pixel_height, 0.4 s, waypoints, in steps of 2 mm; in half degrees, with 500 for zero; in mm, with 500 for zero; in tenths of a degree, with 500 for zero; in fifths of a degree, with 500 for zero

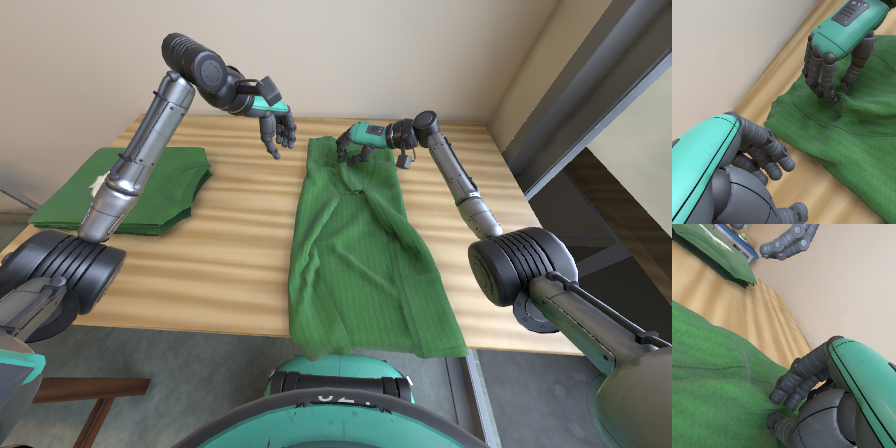R 25 415 513, -43 88 21, -84 -47 28, 7, tips 15 38 123, 22 59 126, 4 60 125, -13 63 123, -30 65 111. L -124 317 430, 2 100 -2, -45 -1 -89, 30, tips 15 -24 125, 21 -69 126, 4 -69 125, -12 -69 122, -28 -71 109. Base. Head 3 46. Camera 1247, -1 82 57, 100 1 0

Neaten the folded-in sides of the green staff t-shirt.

R342157416491500475538t500479501i499518500m500516501r501514499l502514498 L281147465500500500501t500500500i500500499m500500499r500500500l500500500 B500500500
